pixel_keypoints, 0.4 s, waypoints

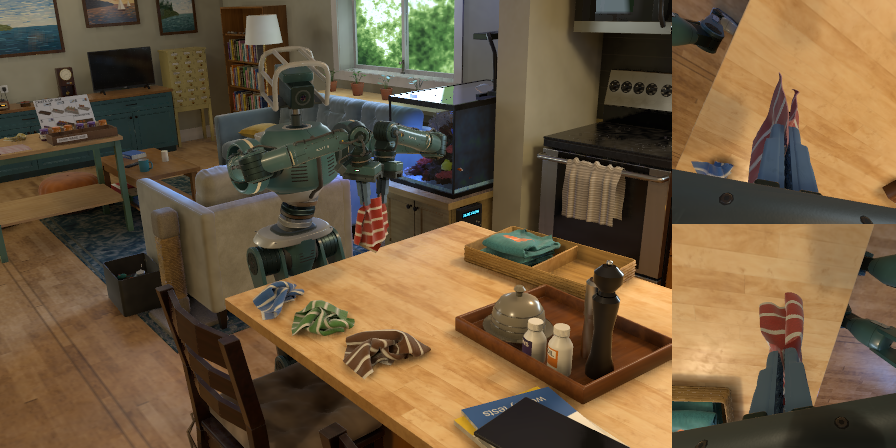R 87 -69 1981, 12 89 43, -84 -14 53, 4. L 142 -76 2062, -4 98 22, 83 15 -54, 3. Base. Camera 843, -5 -94 -33

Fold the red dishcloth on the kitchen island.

R519403503526460502522459501 L551401495552460493544457498 B500500500
